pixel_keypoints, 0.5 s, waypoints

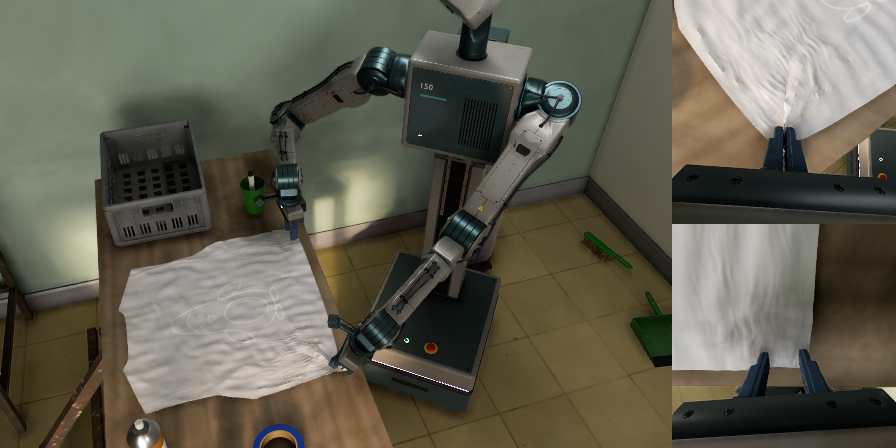R -134 22 1864, 0 73 68, -39 -63 68, 35. L -2 338 1524, -47 51 72, 37 -63 68, 2. Camera 1298, 0 -74 -68

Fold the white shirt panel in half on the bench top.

R454466497460522494452501499 L523678502500698504496712501
